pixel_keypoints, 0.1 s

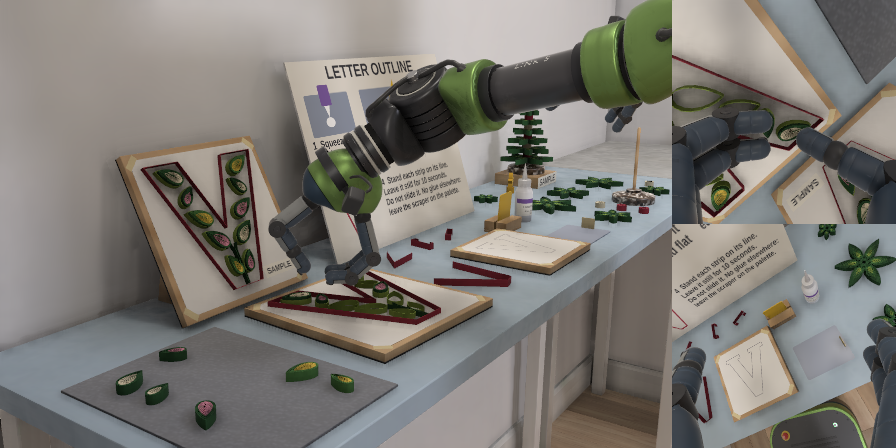R 387 -175 1191, -47 65 60, 84 10 54, 126, tips 0 -75 146, 12 74 147, -12 74 147. L -24 62 898, -28 93 22, -96 -26 -12, 18, tips 0 18 129, 12 -17 131, -12 -17 131. Base. Camera 330, -1 -97 -24

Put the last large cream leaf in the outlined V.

R801239500 L505424466444554472478575473t500502500i500498500m500498500 B500500500
